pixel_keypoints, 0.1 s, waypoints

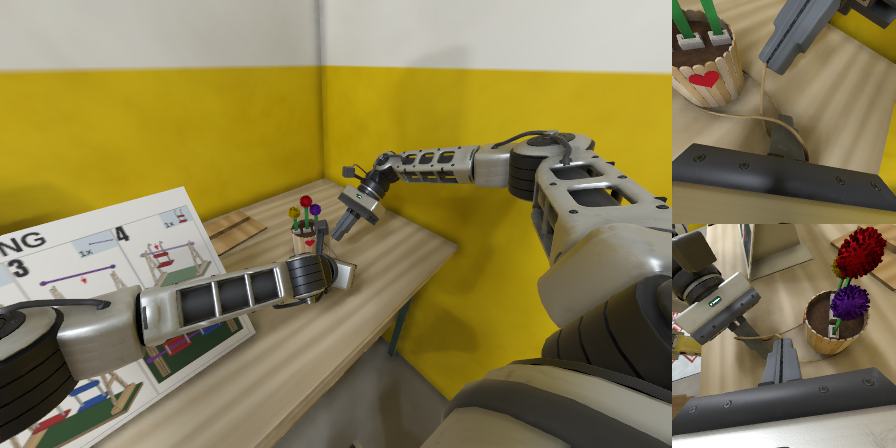R 3 27 559, -61 79 5, -57 -48 66, 1. L 9 105 553, 28 11 95, 93 21 -30, 0. Base. Camera 1216, 0 -81 -59

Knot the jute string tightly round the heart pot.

R531459509504518514502513505 L483568489503565491496562491 B500500500
